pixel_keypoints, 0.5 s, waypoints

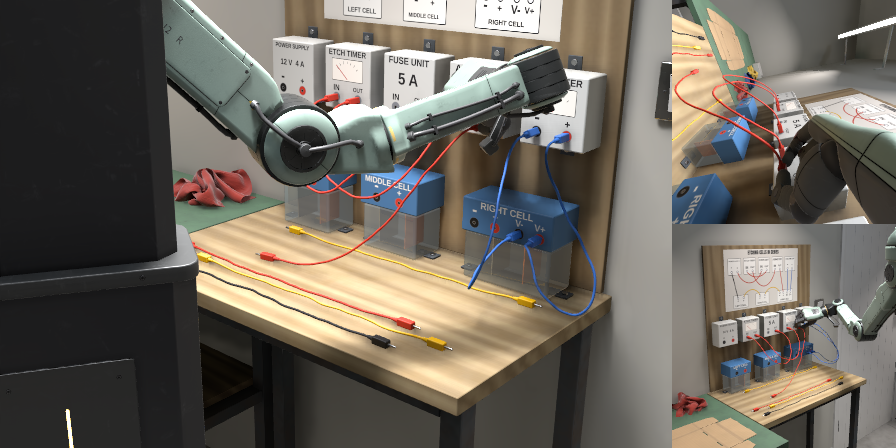R 231 -158 1440, 27 39 88, -69 -56 46, 0, tips 23 43 129, 25 69 131, 8 54 75, -13 52 67. Base. Camera 592, 0 -94 -33

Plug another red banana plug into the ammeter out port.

R634293505650355504640346504t501507497i502490494m500500500r500500501 B500500500
